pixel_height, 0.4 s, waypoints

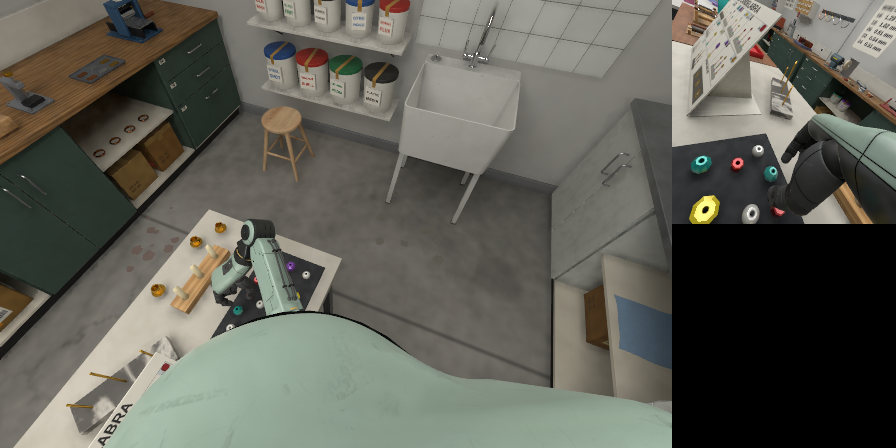R -294 873 320, 6 99 -14, -94 1 -35, 24, tips 19 26 149, 20 86 150, 8 53 90, -14 49 79. Base. Camera 953, 0 83 56, 100 0 0

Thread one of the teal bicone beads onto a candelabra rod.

R235303058499497501501t500499500i500500500m499500500r501500501 B500500500
